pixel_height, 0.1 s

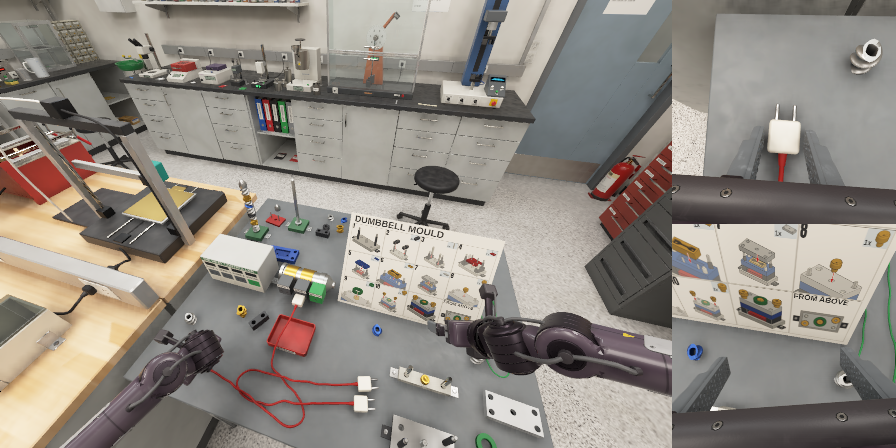R 294 606 278, 2 84 54, 100 0 -4, 110. L -382 728 243, -50 85 20, 38 0 93, 39. Base. Camera 756, 0 68 73, 100 0 0

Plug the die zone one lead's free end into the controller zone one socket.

R455325151 L194360016500500500500 B500500500
